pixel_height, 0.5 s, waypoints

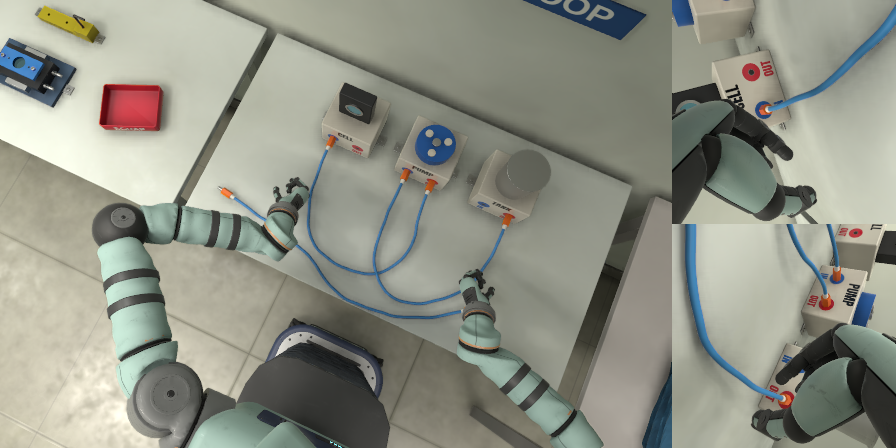R 340 1131 77, 67 68 30, -51 14 85, 17, tips 13 19 105, 13 60 105, 5 36 62. L -116 1129 302, -47 65 60, -85 -14 -51, 17, tips 13 -19 104, 13 -61 106, 6 -36 62. Base. Camera 1214, 0 98 18, 100 0 0

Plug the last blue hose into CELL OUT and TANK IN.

R468311057500539498501t500500500i500500500m500500500 L225188060500442500499t500500500i500500500m500500500 B500500500
